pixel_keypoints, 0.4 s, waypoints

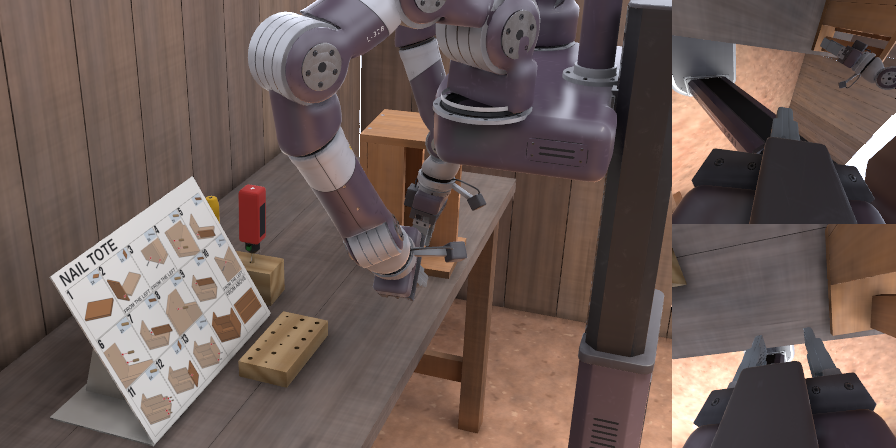R 160 41 1780, -18 87 47, 33 -39 86, 55. L 120 82 1380, 33 29 90, 20 -95 24, 0. Base. Camera 1663, 0 -91 -42

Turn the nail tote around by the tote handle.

R658441535625523538632502535 L558548501 B500500500
